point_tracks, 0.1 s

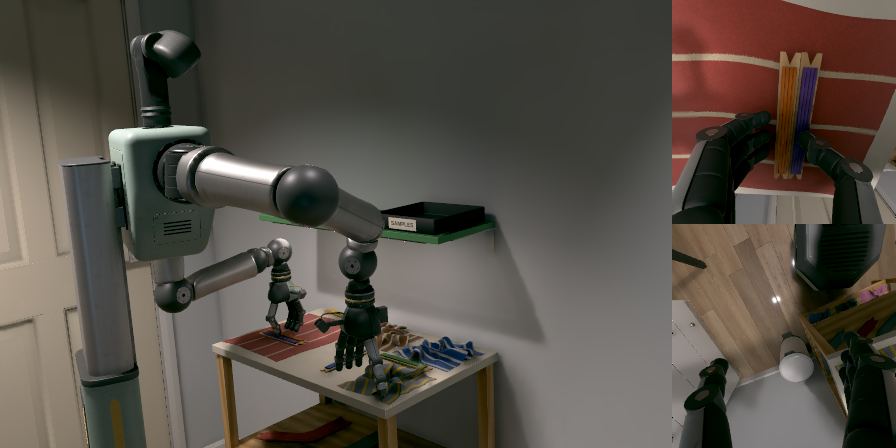R 57 303 1417, 6 98 18, -41 -14 90, 126, tips 0 -75 145, 23 74 147, 0 74 147, -23 74 147. L -152 309 2086, 6 98 18, -73 17 -66, 31, tips 0 26 145, 23 -24 146, 0 -24 146, -23 -24 147. Base. Camera 701, -6 -98 -18
0: (360.0, 315.7, 1.395)
1: (379.8, 384.9, 1.351)
2: (347.9, 360.9, 1.483)
3: (0.000, -0.075, 0.145)
4: (0.023, 0.074, 0.147)
5: (0.000, 0.074, 0.147)
6: (-0.023, 0.074, 0.147)
10: (281.1, 287.6, 2.065)
11: (277.4, 328.6, 2.069)
12: (290.8, 324.1, 2.103)
13: (0.000, 0.026, 0.145)
14: (0.023, -0.024, 0.146)
15: (0.000, -0.024, 0.146)
16: (-0.023, -0.024, 0.147)
base: (0.000, 0.000, 0.000)

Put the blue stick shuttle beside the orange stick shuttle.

0: (359.9, 315.7, 1.395)
1: (379.8, 384.9, 1.350)
2: (347.9, 360.9, 1.482)
10: (281.0, 283.9, 2.058)
11: (277.7, 325.2, 2.061)
12: (290.7, 320.5, 2.097)
13: (0.000, 0.025, 0.145)
